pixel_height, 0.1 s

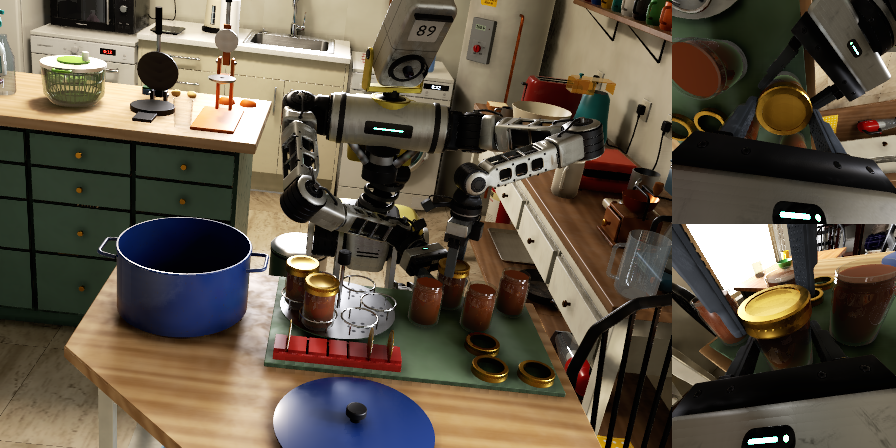R 353 758 1498, 57 22 -79, -81 0 -58, 67. L 353 707 1497, 0 100 0, 41 0 91, 71. Base. Camera 817, 5 39 92, 99 -12 0

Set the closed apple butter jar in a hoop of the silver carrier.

R449283059500500500493 L453264109500558500491 B500500500
